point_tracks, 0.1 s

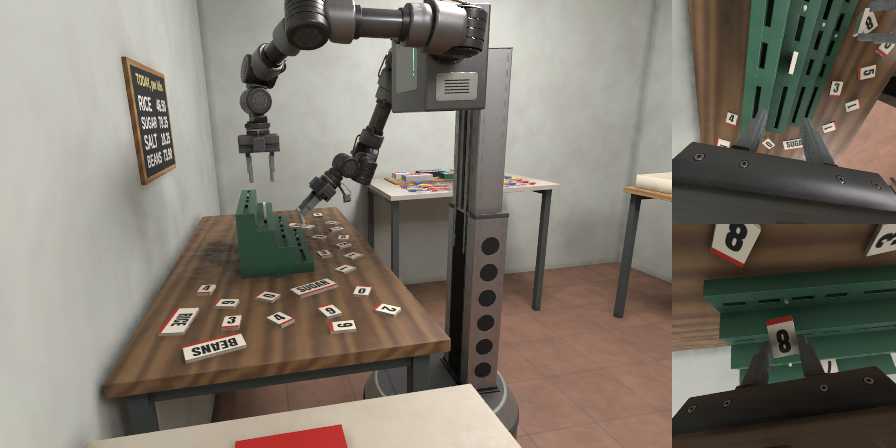R -112 -47 1384, -69 72 -2, 33 29 -90, 35. L -211 -131 1167, 4 97 26, 98 -8 16, 47. Base. Camera 419, -4 -97 -25
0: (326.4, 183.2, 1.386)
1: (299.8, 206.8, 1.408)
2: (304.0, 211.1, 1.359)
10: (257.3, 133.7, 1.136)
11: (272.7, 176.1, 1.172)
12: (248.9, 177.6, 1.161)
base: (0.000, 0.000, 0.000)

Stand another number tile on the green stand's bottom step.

0: (326.3, 190.3, 1.360)
1: (299.8, 214.7, 1.381)
2: (300.9, 216.4, 1.335)
10: (257.2, 133.7, 1.135)
11: (272.7, 176.2, 1.172)
12: (248.9, 177.6, 1.161)
